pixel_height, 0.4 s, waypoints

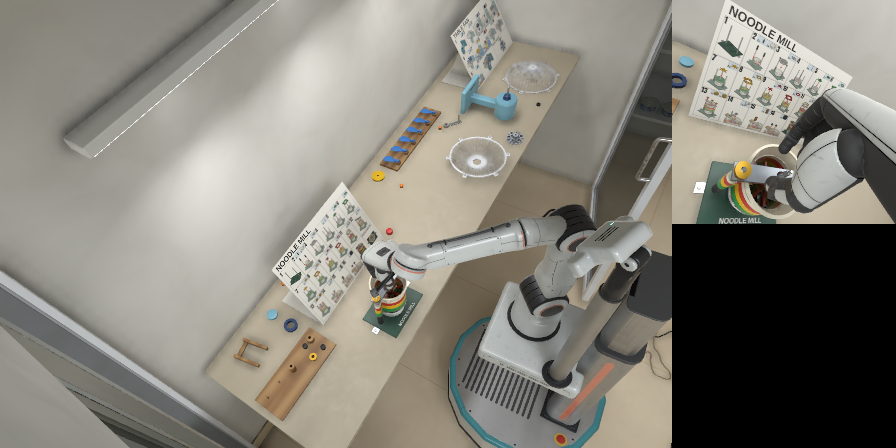R -63 1289 721, 1 100 0, -57 0 82, 22, tips 21 36 177, 22 97 178, 9 62 105, -14 58 93, -30 56 85. Base. Camera 1527, -13 80 59, 99 16 0

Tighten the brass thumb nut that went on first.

R394260236500445500499t500500500i500499499m500501500r500499501l500501500 B500500500
